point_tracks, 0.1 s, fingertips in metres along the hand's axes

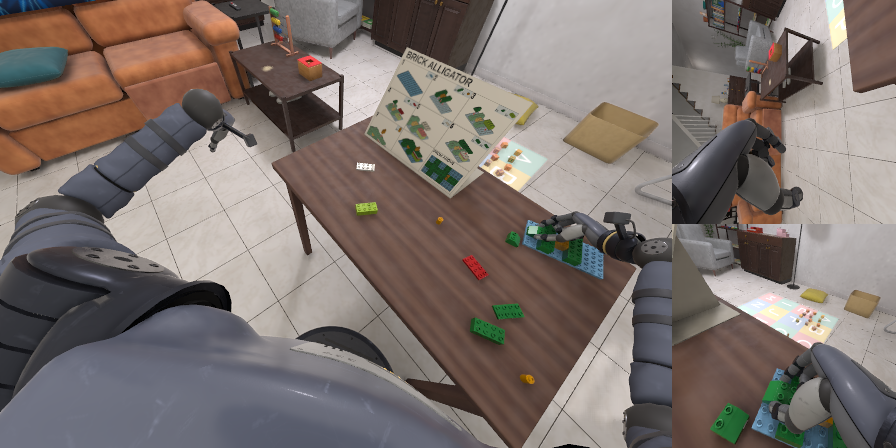R 580 20 635, -42 22 88, 54 -72 44, 15, tips 15 26 124, 15 66 125, 7 45 63, -10 43 56, -22 42 51. L -350 -248 668, -56 35 75, -19 83 -53, 34, tips 15 -13 124, 15 -80 125, 6 -44 74, -10 -40 66, -21 -39 59. Base. Camera 573, 0 -54 -84
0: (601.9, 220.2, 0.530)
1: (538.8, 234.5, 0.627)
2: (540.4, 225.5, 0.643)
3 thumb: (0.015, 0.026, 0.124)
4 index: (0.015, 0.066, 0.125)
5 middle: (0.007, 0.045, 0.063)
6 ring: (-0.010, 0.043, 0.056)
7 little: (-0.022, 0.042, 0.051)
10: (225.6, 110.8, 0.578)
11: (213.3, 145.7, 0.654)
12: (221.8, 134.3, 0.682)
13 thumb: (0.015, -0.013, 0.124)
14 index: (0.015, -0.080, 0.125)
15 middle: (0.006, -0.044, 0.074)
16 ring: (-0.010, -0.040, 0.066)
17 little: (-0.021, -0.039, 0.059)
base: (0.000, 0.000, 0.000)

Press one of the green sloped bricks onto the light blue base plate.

0: (596.7, 222.7, 0.540)
1: (535.8, 234.7, 0.641)
2: (536.8, 229.6, 0.650)
3 thumb: (0.017, 0.056, 0.112)
4 index: (0.021, 0.036, 0.112)
5 middle: (0.007, 0.044, 0.062)
6 ring: (-0.010, 0.043, 0.055)
10: (226.1, 110.7, 0.579)
11: (213.7, 145.5, 0.654)
12: (222.2, 134.2, 0.683)
15 middle: (0.007, -0.044, 0.074)
17 little: (-0.022, -0.039, 0.060)
